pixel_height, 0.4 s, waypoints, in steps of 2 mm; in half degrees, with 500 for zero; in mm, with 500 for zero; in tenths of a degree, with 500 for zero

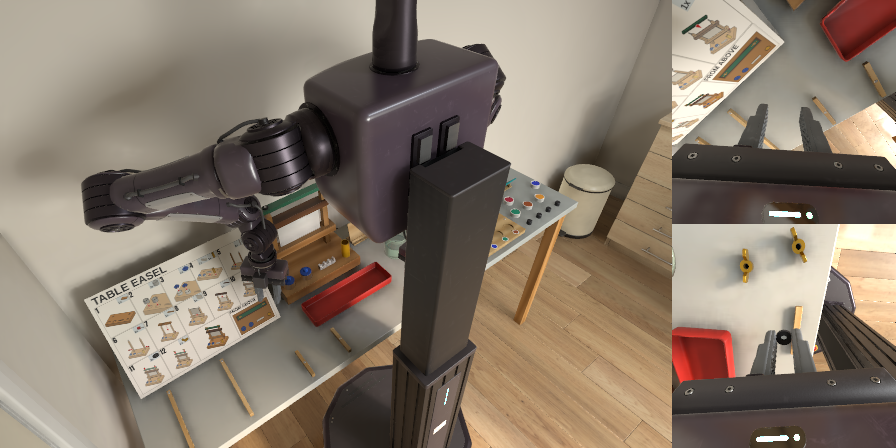R 177 971 833, -1 100 0, 70 0 -71, 17. L -234 866 707, -5 100 -7, 98 4 -18, 36. Base. Camera 1797, -4 66 75, 100 7 0

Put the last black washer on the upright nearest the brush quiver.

R401260437500448499483 L268296466 B500500500
